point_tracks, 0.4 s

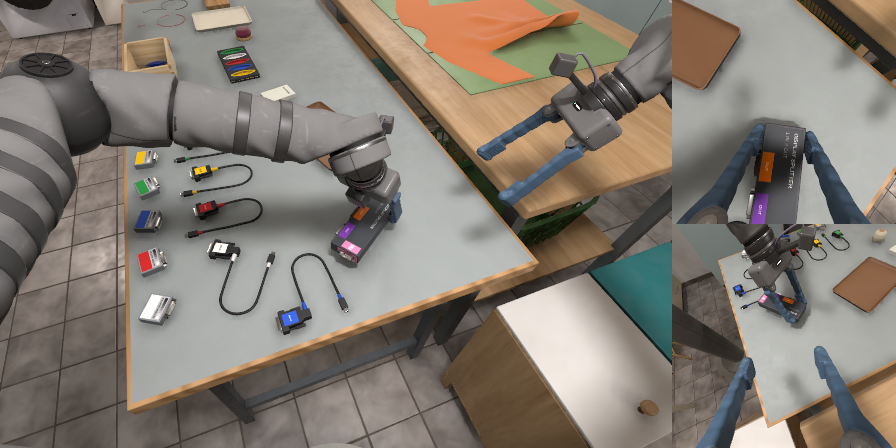R 271 -85 608, -63 51 58, -7 -78 62, 92. L 85 -36 727, 24 28 93, 83 44 -35, 59. Camera 600, 0 -62 -79
0: (570.0, 123.1, 0.538)
1: (509.8, 196.6, 0.574)
2: (486.7, 149.5, 0.643)
10: (368.6, 181.3, 0.615)
11: (395.2, 213.4, 0.713)
12: (360.8, 196.5, 0.741)

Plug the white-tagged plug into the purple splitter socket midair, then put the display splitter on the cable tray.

10: (364.7, 178.7, 0.617)
11: (392.8, 218.3, 0.704)
12: (370.0, 196.9, 0.738)
